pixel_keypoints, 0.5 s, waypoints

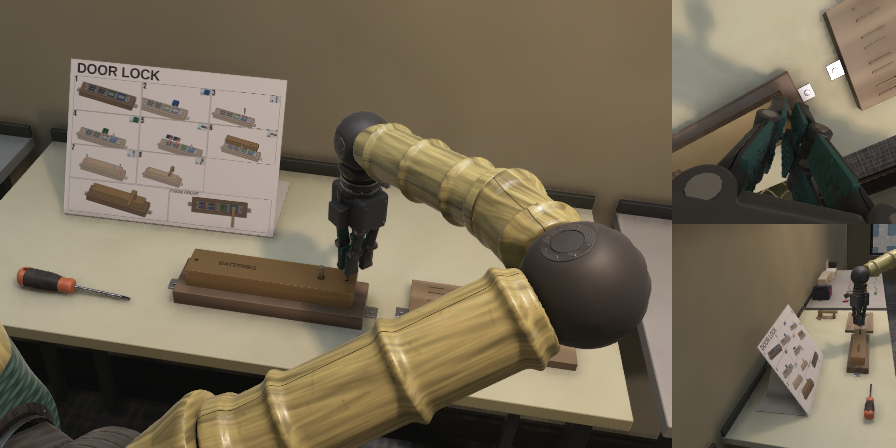R 32 58 1225, -4 78 62, 59 52 -62, 8. Base. Camera 910, 5 -79 -62

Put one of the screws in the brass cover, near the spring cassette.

R521475507514554504521565508
